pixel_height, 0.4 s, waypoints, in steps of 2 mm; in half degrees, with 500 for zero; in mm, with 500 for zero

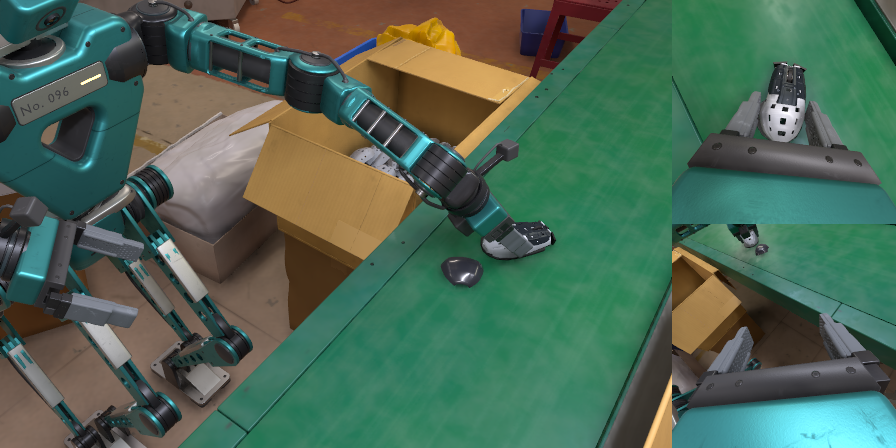R -255 544 509, 83 54 16, 15 6 -99, 94. L 277 658 721, 65 73 19, 30 -1 -96, 63. Camera 1434, 0 66 75, 100 0 0

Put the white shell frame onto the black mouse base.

R127281445500500500500 L509229392501500500489
